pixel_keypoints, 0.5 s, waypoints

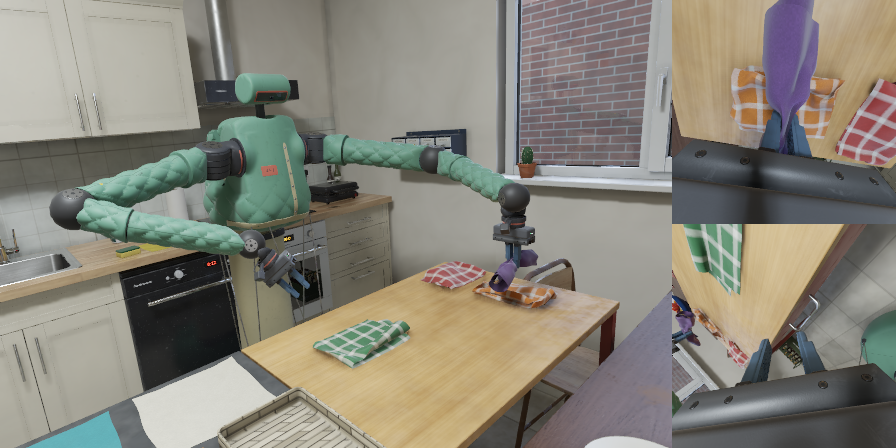R -110 203 1323, 71 68 19, -71 66 26, 37. L 546 123 1310, 8 97 23, -62 -13 77, 11. Base. Camera 707, -8 -97 -23

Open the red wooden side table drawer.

R437579548470604532463618536 L675502500671557497678559503 B500500500
